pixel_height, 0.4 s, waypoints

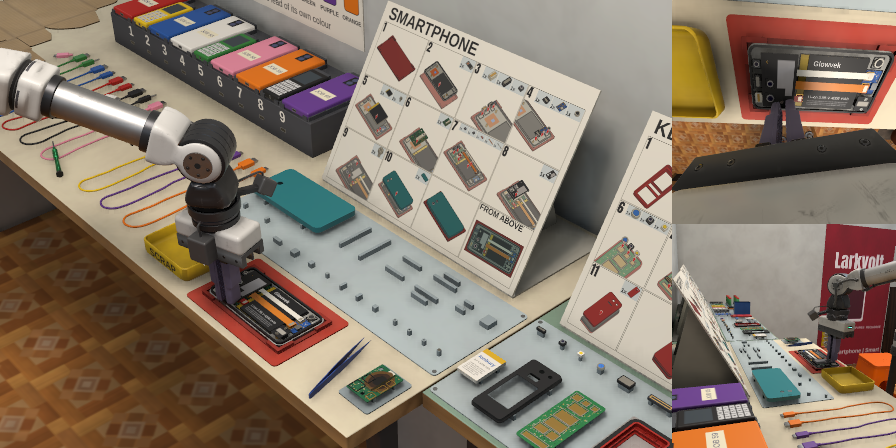R -192 925 1218, 2 100 1, 83 -1 -56, 7. Camera 949, -3 56 83, 100 5 0

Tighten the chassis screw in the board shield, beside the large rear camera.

R230290025499432499501
